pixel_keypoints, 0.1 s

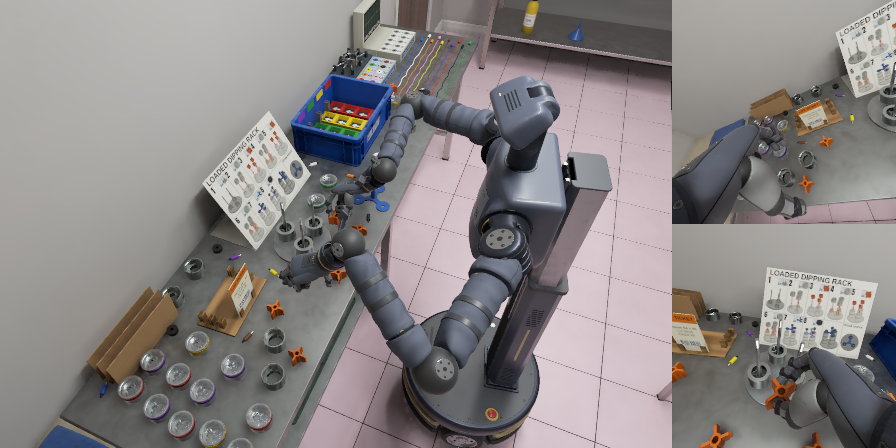R 2 -26 1565, -25 89 39, -81 -41 41, 17, tips 14 32 123, 23 64 125, 7 64 125, -10 42 56, -22 42 51. L -66 142 1218, 5 60 80, 99 6 -11, 80, tips 15 1 124, 23 -94 125, 6 -94 125, -10 -40 66, -21 -39 59. Base. Camera 1305, -4 -67 -74

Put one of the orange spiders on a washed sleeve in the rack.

R502415490493469495488464492t502517494i499492498m499490496r500502499l500500500 L468544500493586499452582500t500500500i500500500m500499500r500500500l500500500
